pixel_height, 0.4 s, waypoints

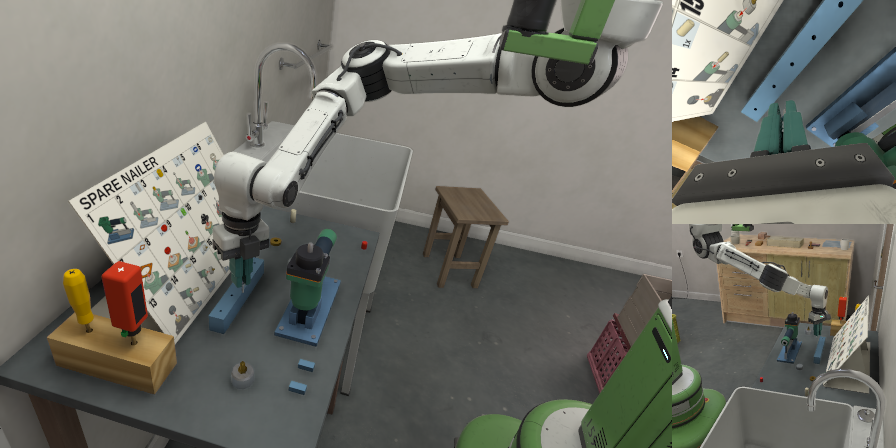R -128 561 675, -1 100 0, 81 1 59, 8. Base. Camera 657, 6 52 85, 99 -11 0

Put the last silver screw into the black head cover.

R240277097500500500492 B487544500
